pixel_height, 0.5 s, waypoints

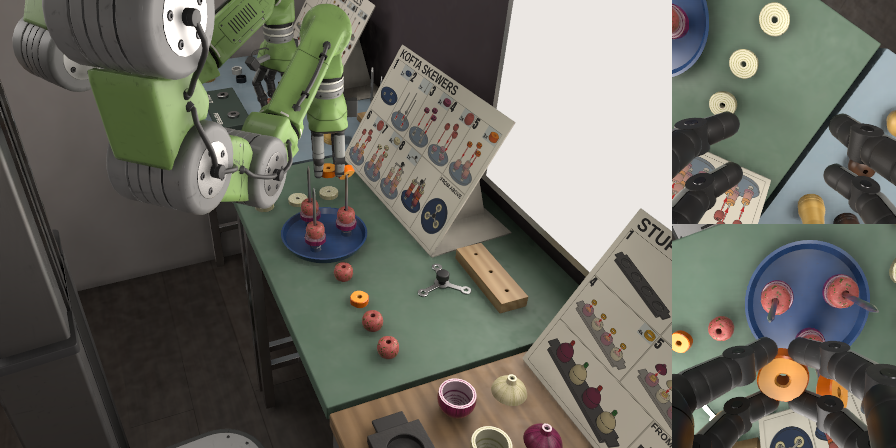R -20 608 996, 0 100 -1, -9 1 100, 6, tips 19 -11 145, 18 11 145, -18 10 145, -18 -11 145. L -116 596 1223, 0 100 0, -77 1 63, 56, tips 19 36 147, 18 -36 146, -18 -36 146, -18 36 147. Base. Camera 795, 0 59 80, 100 1 0

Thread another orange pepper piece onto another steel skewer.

R307154177501500501494t500504498i500491497m500492497r500509496 L279104199500501501501t500500500i500499500m500499500r500500499 B500500500
